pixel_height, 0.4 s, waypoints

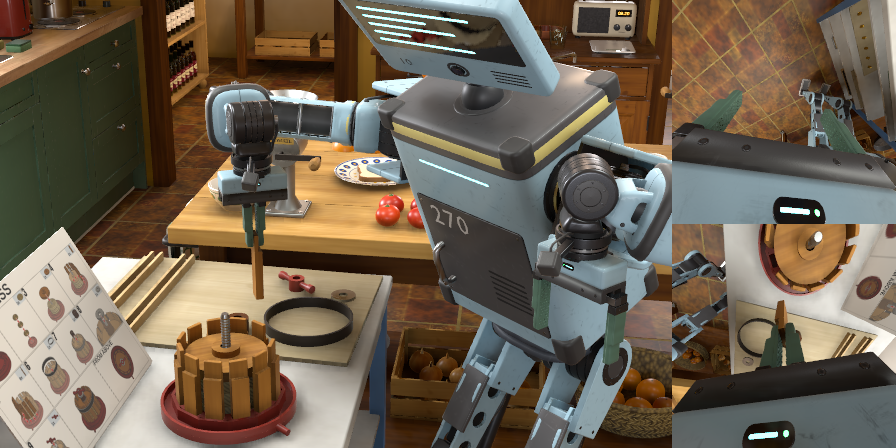R -143 672 1648, 0 100 0, -96 0 -27, 7. L 312 634 1209, 1 100 0, -59 0 81, 110. Base. Camera 944, 0 37 93, 100 0 0

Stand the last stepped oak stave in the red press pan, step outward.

R276274237499499500493 L573335310500500501500 B500500500
